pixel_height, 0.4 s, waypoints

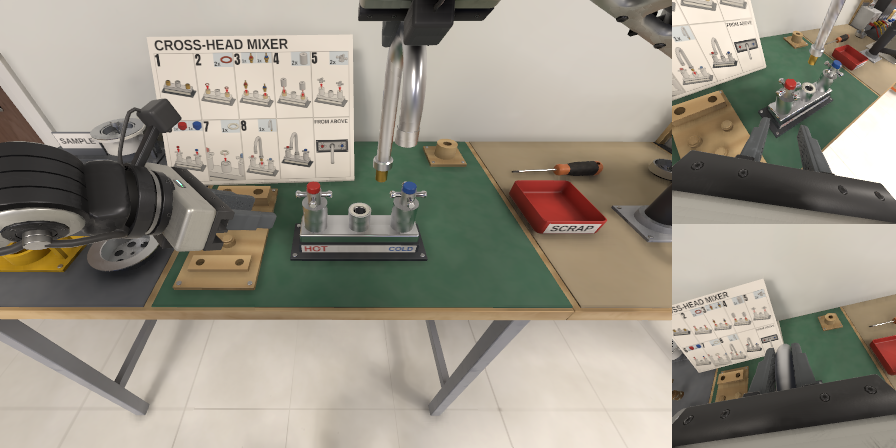R 75 71 383, 0 57 82, 100 0 0, 22. L -109 258 293, 57 59 57, 71 0 -71, 40. Base. Head -1 44. Camera 399, 0 69 72, 100 0 0

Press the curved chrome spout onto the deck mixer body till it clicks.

R375046324499500500490 L254210141 B500500500
